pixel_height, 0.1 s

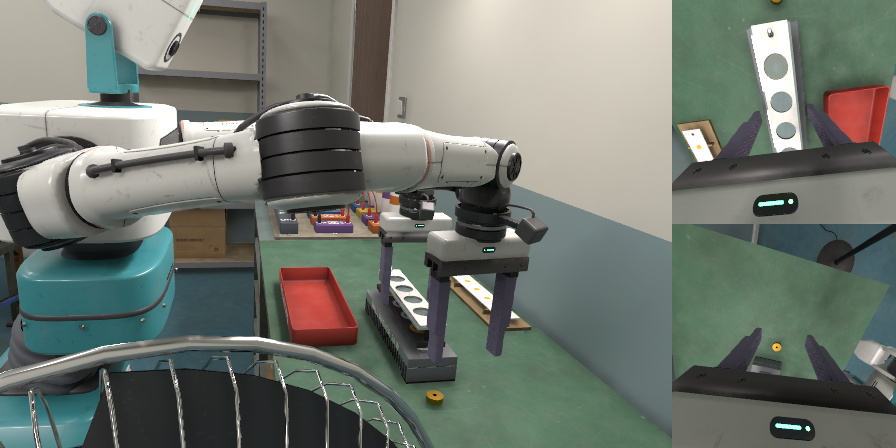R 197 338 626, 0 100 0, -96 0 -28, 82. L 162 387 913, 0 100 0, -98 0 -18, 85. Base. Camera 483, 1 26 97, 100 -5 0

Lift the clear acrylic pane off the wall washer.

L407295097500500500464 B500500500
